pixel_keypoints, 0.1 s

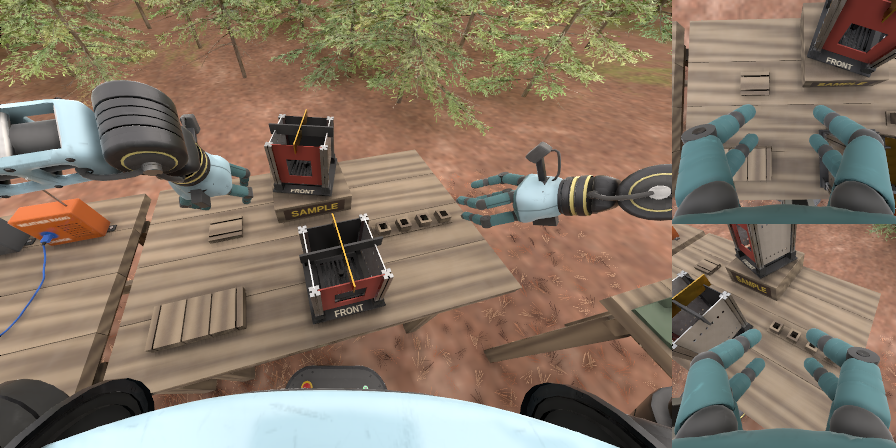R 283 -50 462, -54 -5 84, 71 -56 42, 46, tips 19 -31 131, 19 31 131, -19 31 131, -19 -30 131. L -220 -60 442, -12 15 98, 97 -17 15, 59, tips 18 38 131, 19 -37 131, -19 -38 131, -19 38 131. Base. Camera 596, 0 -60 -80

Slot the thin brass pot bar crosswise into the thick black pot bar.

R713458501627476498643450503t500499500i500500500m500500500r500500500 L349421498404448500358458497t500500500i500499500m500500500r500500500
